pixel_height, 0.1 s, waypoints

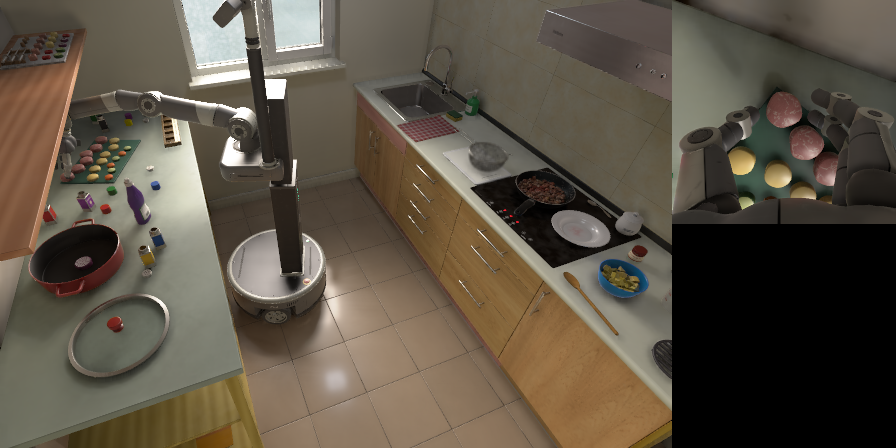R -1263 1063 1501, -28 94 -21, -60 0 80, 67, tips 0 -46 176, 30 44 178, 0 44 178, -30 125 157. Base. Camera 1122, 0 68 73, 100 0 0

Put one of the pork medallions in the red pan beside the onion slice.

R066170048500500501501t500500500i500500500m500500500r500500500 B500500501
